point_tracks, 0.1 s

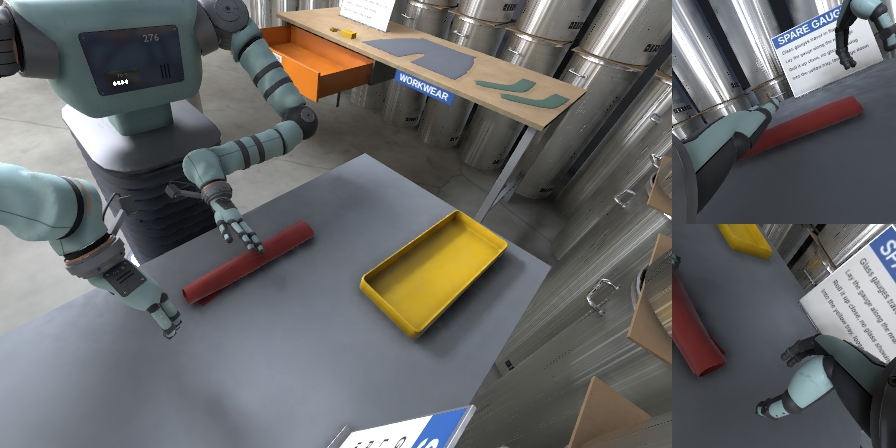R -280 138 492, -20 65 73, 83 50 -22, 63, tips 13 1 104, 18 77 105, 3 77 105. L -227 58 680, -3 98 17, -82 -12 56, 24, tips 47 -87 63, 23 -120 81, 3 -128 86. Base. Camera 550, 12 -70 -70
0: (133.0, 269.5, 0.405)
1: (134.6, 297.2, 0.501)
2: (172.8, 327.8, 0.483)
3: (0.013, 0.001, 0.104)
4: (0.018, 0.077, 0.105)
5: (0.003, 0.077, 0.105)
10: (226.7, 193.8, 0.659)
11: (221.9, 248.4, 0.692)
12: (235.2, 251.9, 0.667)
13: (0.047, -0.087, 0.063)
14: (0.023, -0.120, 0.081)
15: (0.003, -0.128, 0.086)
base: (0.000, 0.000, 0.000)

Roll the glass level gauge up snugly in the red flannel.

0: (133.2, 270.0, 0.405)
1: (134.7, 297.4, 0.502)
2: (173.1, 328.1, 0.483)
3: (0.013, 0.002, 0.104)
5: (0.003, 0.078, 0.105)
10: (221.6, 190.6, 0.666)
11: (217.2, 244.8, 0.699)
12: (230.1, 248.2, 0.675)
15: (0.003, -0.129, 0.085)
